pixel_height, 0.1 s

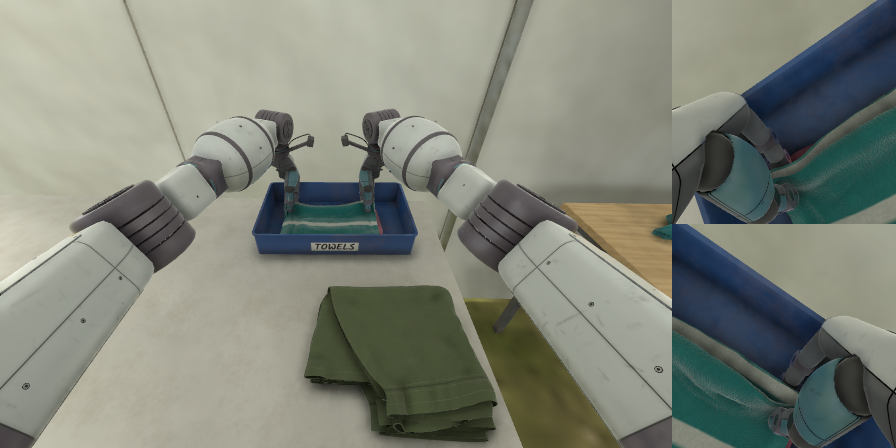R 101 505 715, 0 85 -52, 1 52 85, 4, tips 23 46 153, 29 71 154, 6 71 153. L -146 507 716, 0 85 -52, 0 -52 -85, 3, tips 22 -46 153, 30 -70 154, 5 -70 153. Base. Head 0 39. Camera 557, 0 63 78, 100 0 0

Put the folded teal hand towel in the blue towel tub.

R366205050501500500496t500510497i500494499m500498500 L290205048501500500497t499501500i500499500m500497501 B500500500
